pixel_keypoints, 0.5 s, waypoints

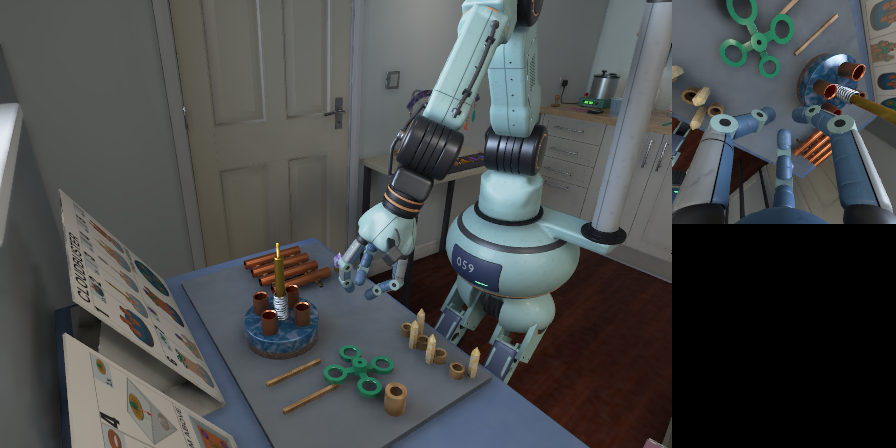R 42 101 684, -36 83 42, -77 -52 37, 23, tips 0 -20 147, 17 10 146, -17 10 147. Base. Camera 509, 1 -90 -43

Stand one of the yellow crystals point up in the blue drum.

R620543414591624471566618421t500499500i501500501m499500500 B500500500
